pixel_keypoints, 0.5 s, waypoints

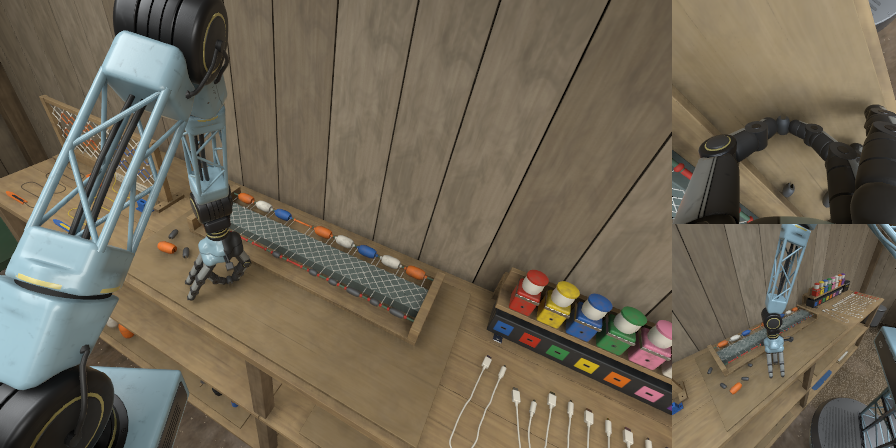R -319 157 1078, -4 75 66, -91 25 -34, 13, tips 0 -21 175, 30 110 169, 0 16 177, -30 107 171. Base. Camera 878, 7 -76 -65

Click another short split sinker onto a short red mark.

R383497487393541487386545490t500508497i500490506m500488495r500497502
